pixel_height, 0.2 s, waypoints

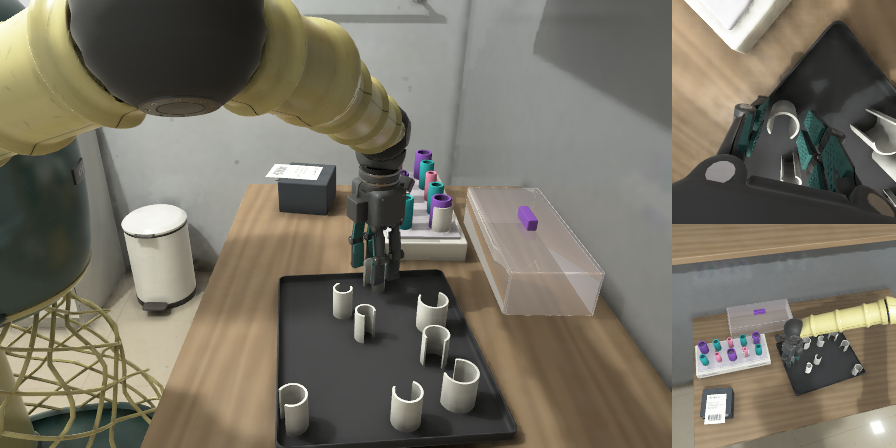R 66 472 753, -1 100 0, 49 0 -87, 49. Base. Camera 526, 0 47 88, 100 0 0

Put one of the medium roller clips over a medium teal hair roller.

R373264050500500500500 B500500500
